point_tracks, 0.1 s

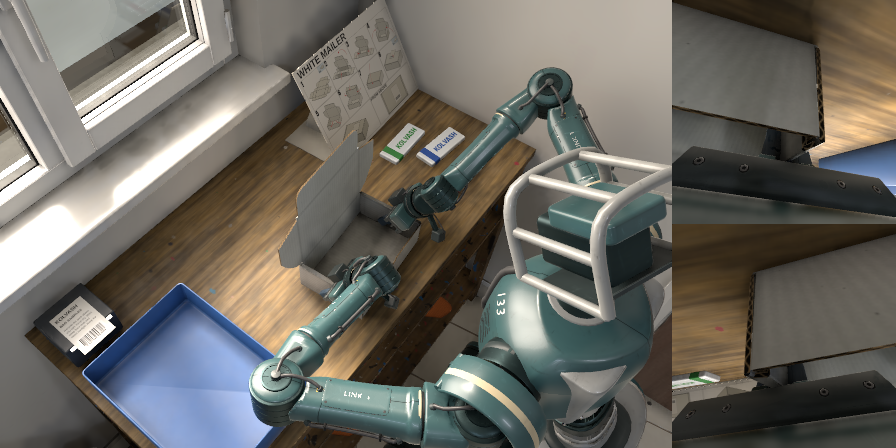R 117 -15 1440, -46 23 86, -55 68 -48, 9. L -16 144 1319, -48 23 85, -54 68 -49, 9. Base. Camera 1185, 0 -59 -81
0: (413.9, 203.9, 1.337)
1: (387.8, 212.7, 1.447)
2: (381.3, 221.1, 1.433)
10: (355.5, 281.6, 1.217)
11: (323.7, 294.9, 1.312)
12: (331.1, 284.8, 1.326)
base: (0.000, 0.000, 0.000)

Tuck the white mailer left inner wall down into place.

0: (414.0, 204.5, 1.338)
1: (387.6, 212.7, 1.448)
2: (381.2, 221.0, 1.434)
10: (354.8, 285.6, 1.231)
11: (323.6, 298.9, 1.325)
12: (329.7, 290.1, 1.338)
